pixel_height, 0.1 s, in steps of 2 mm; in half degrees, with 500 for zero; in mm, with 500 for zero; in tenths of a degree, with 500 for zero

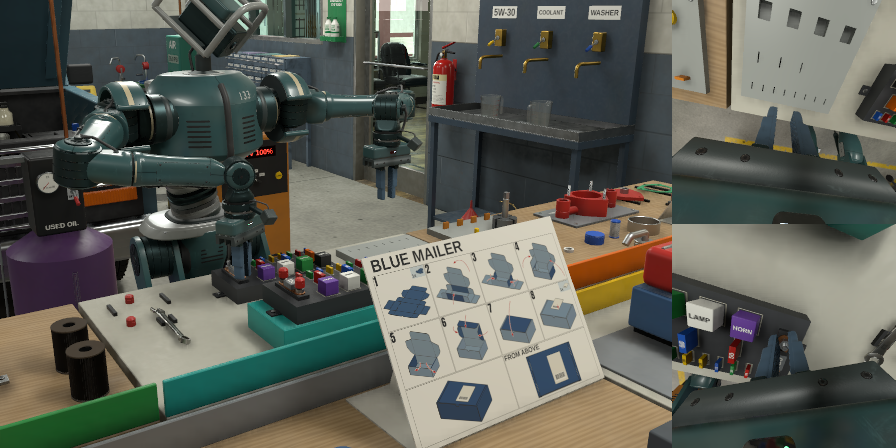R -195 524 1387, 1 100 -1, -45 0 -89, 13. L 121 434 1680, 0 100 0, -84 0 -54, 20. Base. Camera 1431, 0 29 96, 100 0 0

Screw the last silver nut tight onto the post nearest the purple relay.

R241271453500548500495 L385193499500500500500 B500500500
